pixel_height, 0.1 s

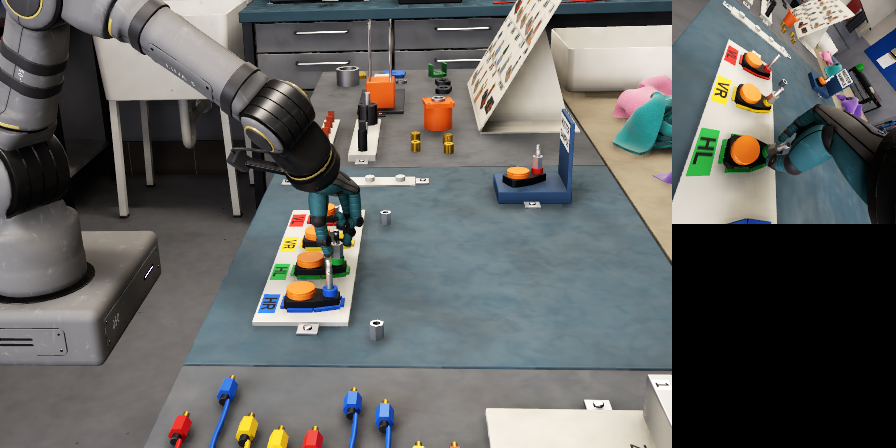R -14 424 1015, 1 100 -1, 63 0 78, 14, tips 13 21 105, 13 58 105, 5 37 62. Base. Camera 469, -1 37 93, 100 4 0

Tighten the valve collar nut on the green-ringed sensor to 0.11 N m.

R336243044501435501501t500500500i500499500m500500500 B500500500
